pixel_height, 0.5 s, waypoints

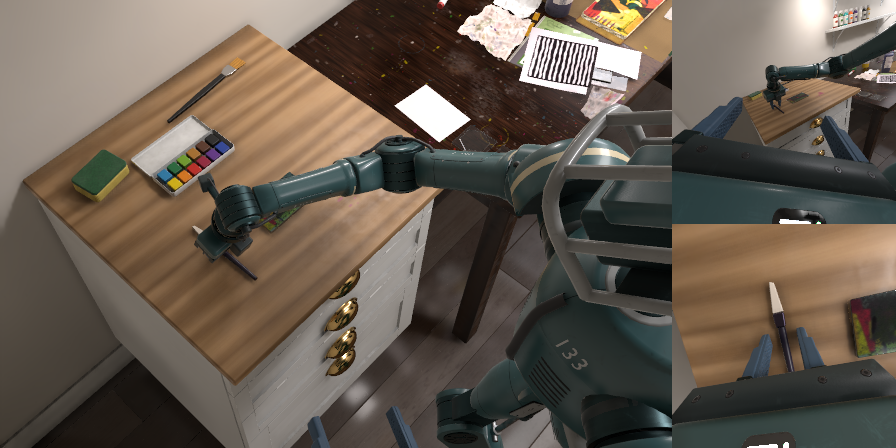R -211 1193 739, -27 93 23, 67 1 74, 36. L 28 965 329, -33 7 94, 86 43 27, 110. Camera 1210, 0 83 55, 100 0 0

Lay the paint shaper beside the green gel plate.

R221230071500499500538 L356422245
